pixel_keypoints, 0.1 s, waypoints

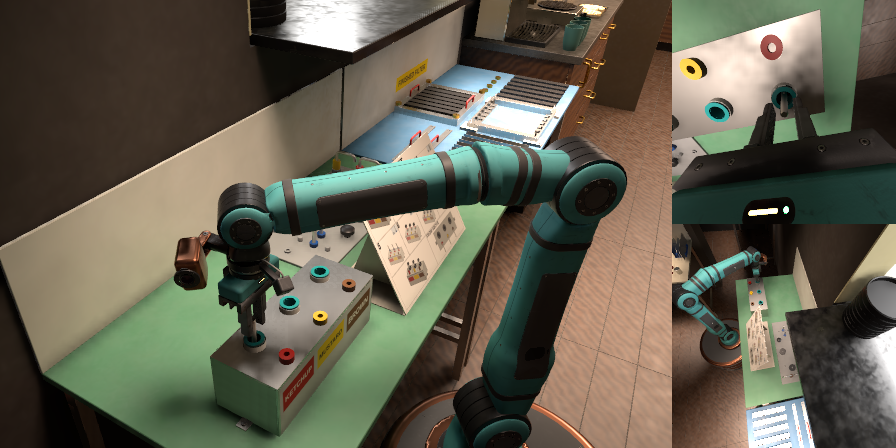R -146 175 990, -2 84 54, -49 46 -74, 26. Base. Camera 1666, 3 -84 -54

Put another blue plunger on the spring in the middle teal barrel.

R413556492424627493409648492 B500500500
